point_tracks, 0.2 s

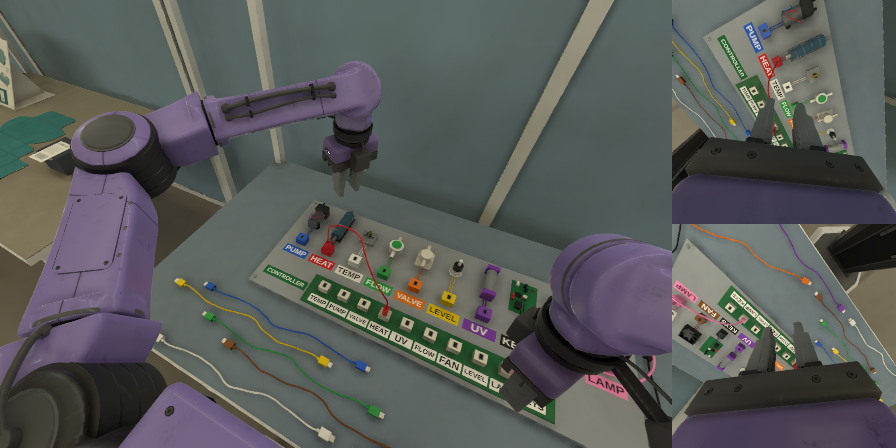R 235 206 376, 5 74 67, -87 35 -33, 28. L 23 -81 638, -5 62 78, 87 -35 33, 28. Base. Camera 691, 0 -68 -73
0: (568.3, 341.9, 0.295)
1: (535.2, 377.2, 0.384)
2: (509.7, 397.7, 0.368)
10: (350.6, 137.5, 0.545)
11: (355.3, 181.6, 0.646)
12: (335.9, 188.6, 0.631)
base: (0.000, 0.000, 0.000)

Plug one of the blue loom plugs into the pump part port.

0: (566.2, 340.9, 0.295)
1: (533.8, 376.5, 0.384)
2: (508.3, 396.9, 0.368)
10: (348.6, 137.5, 0.547)
11: (353.8, 181.6, 0.648)
12: (334.4, 188.7, 0.632)
base: (0.000, 0.000, 0.073)
